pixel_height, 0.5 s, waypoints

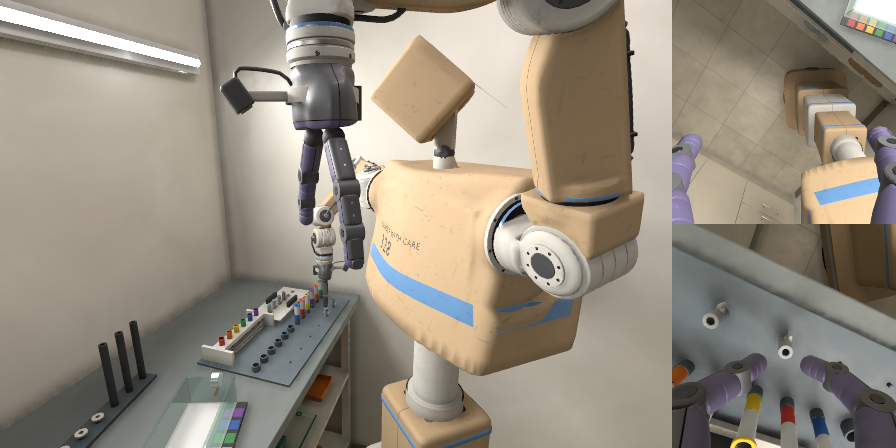R -46 579 1144, 0 100 -2, 5 -2 -100, 26, tips 0 -22 146, 0 21 146. L -12 92 337, 0 100 0, -33 0 94, 126, tips 0 75 146, 0 -74 147. Base. Camera 646, 0 25 97, 100 1 0

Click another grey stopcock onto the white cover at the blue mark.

R325306042500500500492t500504500i500495500 L325228554500500500500 B500500500
